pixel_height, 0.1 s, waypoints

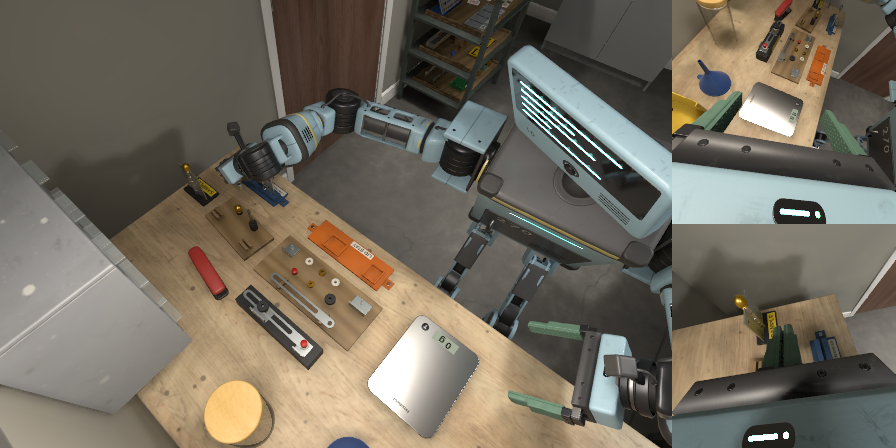R -288 775 690, -60 61 51, 65 0 76, 2. L 300 614 145, -67 64 37, 49 0 87, 110. Base. Camera 917, 0 84 54, 100 0 0

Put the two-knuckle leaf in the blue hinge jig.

R234157141499502500498 L528360304500500500500 B500500500
